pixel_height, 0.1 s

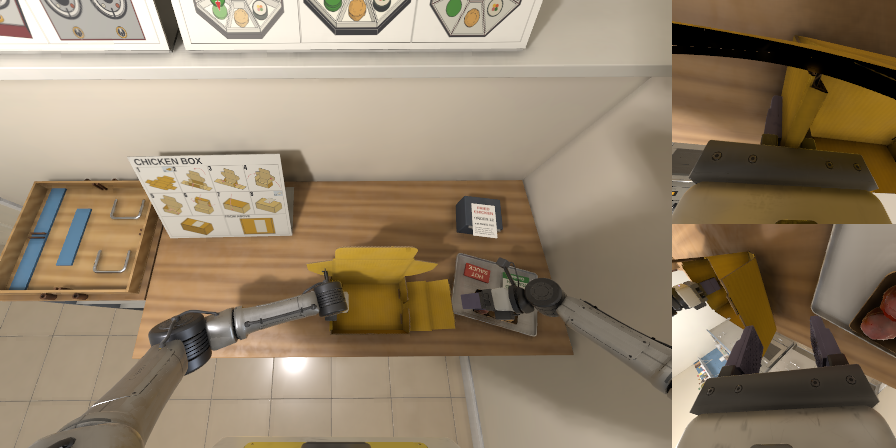R 382 780 67, -67 74 0, 74 67 0, 60. L -14 851 66, 0 100 0, 100 0 0, 9. Base. Head 0 69. Camera 886, 0 93 36, 100 0 0

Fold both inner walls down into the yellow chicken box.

R455303069500500506500 L330304031501500500497 B500500500
